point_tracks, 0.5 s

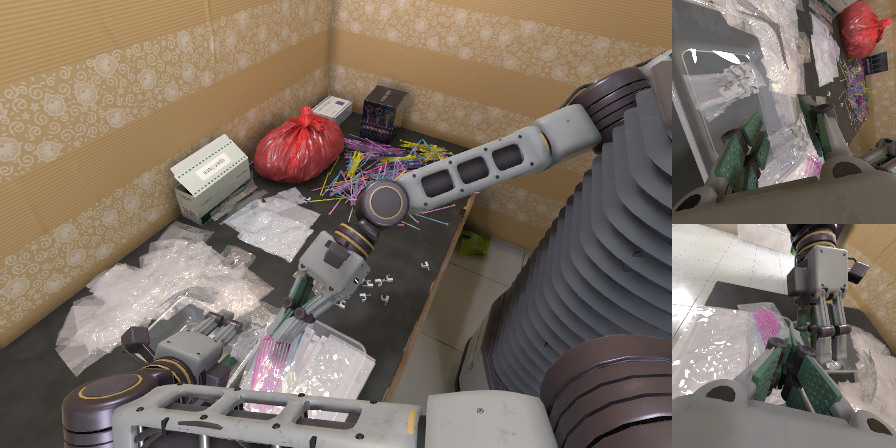R -73 152 524, -62 78 -14, -74 -51 44, 0. L -167 177 554, 13 -2 99, 30 -95 -6, 51. Camera 588, 7 -72 -69
0: (335.3, 262.7, 0.540)
1: (288.8, 333.0, 0.519)
2: (279.4, 324.2, 0.528)
10: (181.6, 372.9, 0.435)
11: (231.8, 317.3, 0.552)
12: (218.4, 361.0, 0.556)

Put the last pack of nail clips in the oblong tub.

0: (335.5, 262.5, 0.540)
1: (289.1, 333.0, 0.519)
2: (279.5, 323.9, 0.528)
10: (177.7, 371.0, 0.429)
11: (225.4, 328.3, 0.547)
12: (220.0, 346.2, 0.549)
